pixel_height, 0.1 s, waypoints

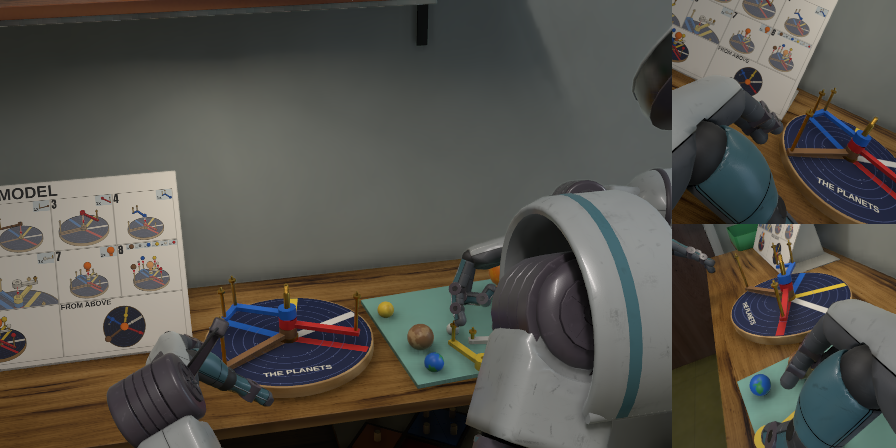R 217 680 1160, -27 74 -62, -92 0 40, 23, tips 22 28 153, 22 88 155, 9 54 92. L -164 653 976, 52 62 59, 72 6 -69, 119, tips 21 14 152, 30 -130 154, 6 -130 154. Base. Camera 757, -1 40 92, 100 2 0

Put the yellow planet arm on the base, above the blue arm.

R487333053501498499501t500500500i500500500m500500500 L226373103500500500500t500500500 B500500500
